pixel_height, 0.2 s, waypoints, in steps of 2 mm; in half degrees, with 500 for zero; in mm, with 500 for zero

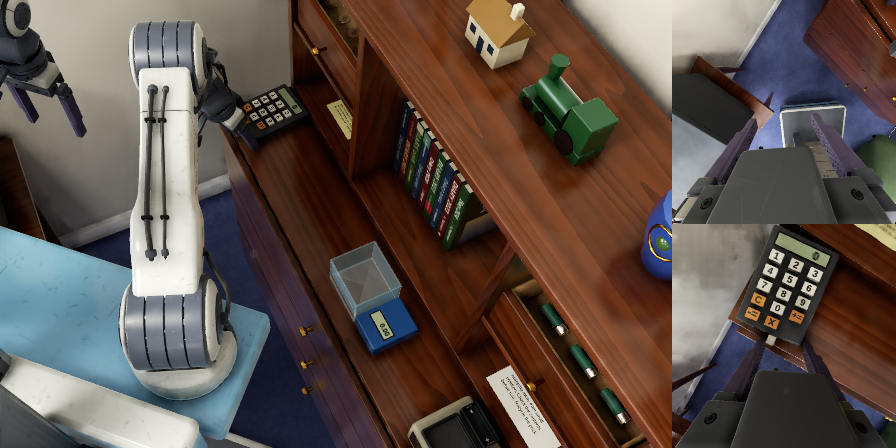R -157 1114 850, 19 95 24, 78 0 -62, 55. L -446 927 730, 0 100 0, 95 0 -32, 80. Camera 1874, 3 86 50, 100 -3 0

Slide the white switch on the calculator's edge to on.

R241136380500499500496 L055121474
